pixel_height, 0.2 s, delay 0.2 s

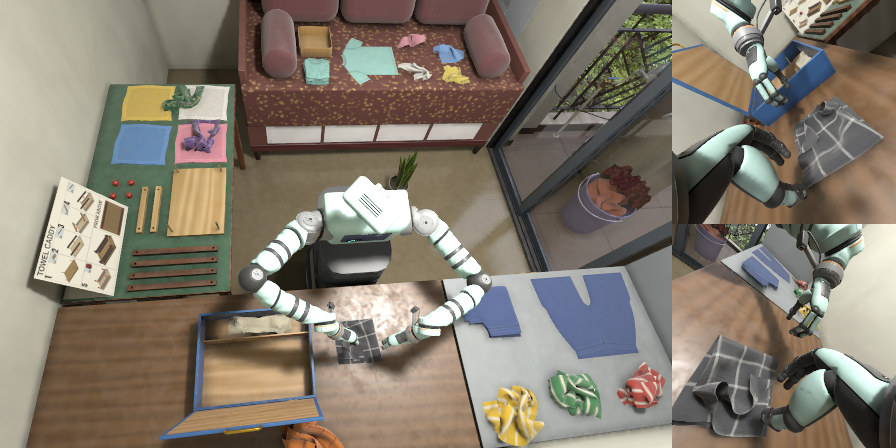R 175 1447 253, 0 100 0, 94 0 -33, 36, tips 12 15 104, 18 64 105, 3 64 105. L 347 1447 243, -1 100 0, 93 1 38, 37, tips 12 -15 105, 18 -64 105, 3 -64 106. Base. Camera 1580, 8 89 45, 100 -9 0

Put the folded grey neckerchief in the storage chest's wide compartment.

R353344123500472500499t500500500i500500500m500500500 L388332121501510500499t500500500i500500500m500500500 B500500500
